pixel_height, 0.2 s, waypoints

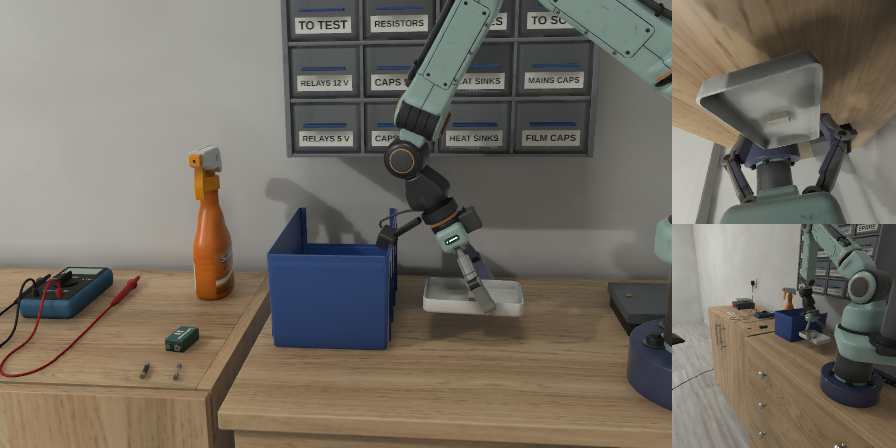R 182 338 884, 50 86 -9, 18 0 98, 79. Camera 403, -1 27 96, 100 2 0

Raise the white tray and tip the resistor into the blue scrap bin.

R460238148505529516495
